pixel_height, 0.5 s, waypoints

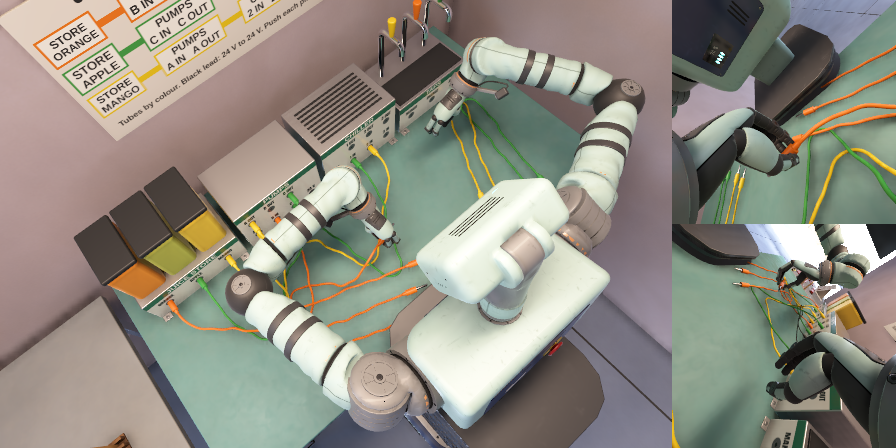R 162 956 655, -9 99 8, -77 -2 -63, 20, tips 12 23 104, 18 55 105, 4 55 105. L 6 997 378, 5 100 6, -80 1 60, 9, tips 12 -29 104, 18 -51 105, 3 -51 105. Base. Camera 1104, -10 92 39, 99 10 0

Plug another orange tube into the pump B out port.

R439127147500500500499t500500500i500500500m500501500 L349240127501457499491t502483494i499510496m501505498 B500500500
